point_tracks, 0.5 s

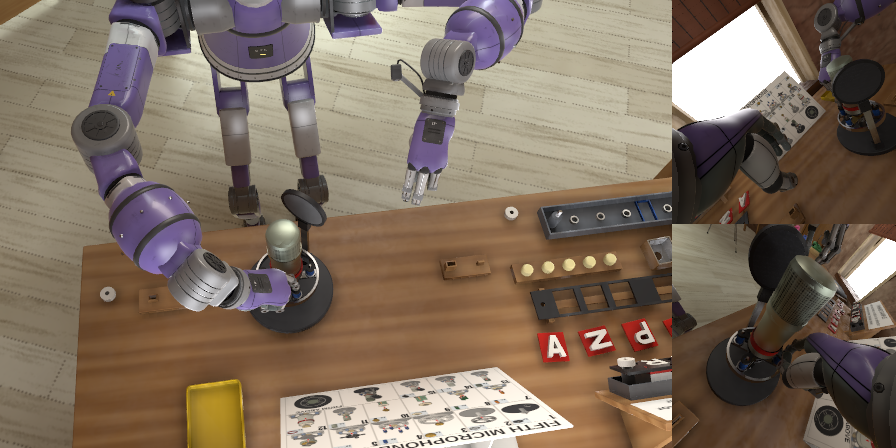R -128 140 1065, -12 49 86, 94 -23 26, 0, tips 33 78 95, 29 110 122, 5 40 64, -10 38 59. L 137 -68 1060, -6 63 77, 18 -75 63, 34, tips 15 -22 124, 24 -71 126, 6 -72 125, -10 -40 66. Base. Camera 1147, 3 -46 -89
0: (264.7, 273.1, 0.961)
1: (258.2, 302.5, 1.062)
2: (269.0, 299.6, 1.068)
3: (0.033, 0.078, 0.095)
4: (0.029, 0.110, 0.122)
5: (0.005, 0.040, 0.064)
6: (-0.010, 0.038, 0.059)
10: (424.3, 134.6, 0.967)
11: (413.7, 174.3, 1.077)
12: (410.8, 196.1, 1.042)
13: (0.015, -0.022, 0.124)
14: (0.024, -0.071, 0.126)
15: (0.006, -0.072, 0.125)
16: (-0.010, -0.040, 0.066)
base: (0.000, 0.000, 0.000)

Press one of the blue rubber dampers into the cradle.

0: (238.9, 253.6, 0.915)
1: (240.1, 282.6, 1.021)
2: (251.8, 283.7, 1.021)
6: (-0.010, 0.037, 0.060)
10: (424.3, 134.6, 0.967)
11: (413.7, 174.2, 1.077)
12: (410.7, 196.3, 1.042)
14: (0.024, -0.072, 0.126)
